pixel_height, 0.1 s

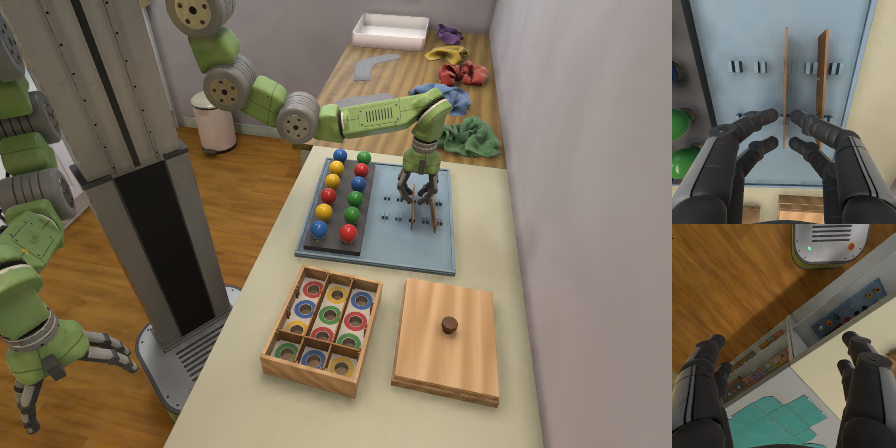R -402 636 314, 0 100 0, 77 0 64, 126, tips 18 -74 147, 18 74 147, -18 74 147, -18 -74 147. L 215 697 877, -1 100 0, 99 1 -17, 12, tips 18 14 146, 18 -14 147, -18 -14 147, -18 14 146. Base. Camera 784, 0 67 74, 100 0 0

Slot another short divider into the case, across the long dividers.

R080385148500500500500 L414196081500500500499t500500500i500500500m500500500r500500500 B500500500
